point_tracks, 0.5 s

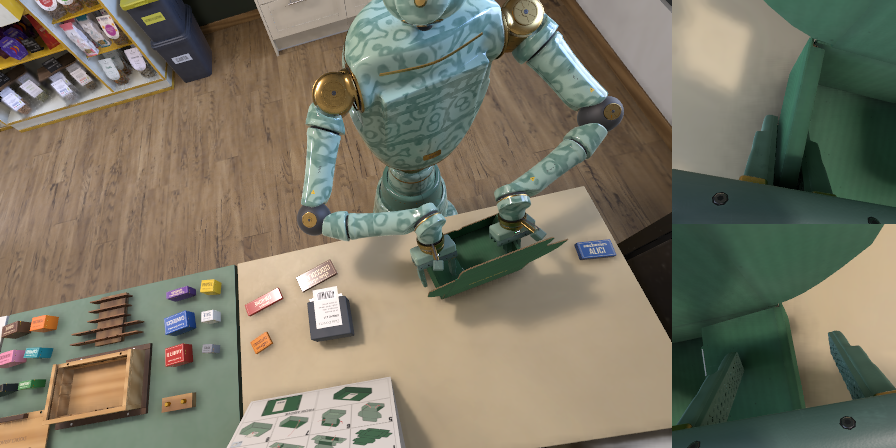R 291 149 950, 32 75 58, -93 37 2, 75. L 529 85 1008, 31 73 60, -93 38 3, 13. Base. Camera 1061, -19 -39 -90
0: (430.8, 245.3, 0.881)
1: (453.0, 269.3, 0.949)
2: (421.7, 281.7, 0.952)
10: (511.0, 222.1, 0.935)
11: (505.7, 253.4, 1.008)
12: (516.0, 249.3, 1.008)
base: (0.000, 0.000, 0.000)

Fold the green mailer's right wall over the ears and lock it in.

0: (432.2, 246.1, 0.889)
1: (449.2, 271.7, 0.958)
2: (427.6, 280.3, 0.959)
10: (509.4, 223.5, 0.947)
11: (505.2, 254.9, 1.017)
12: (515.4, 250.7, 1.016)
base: (0.000, 0.000, -0.001)
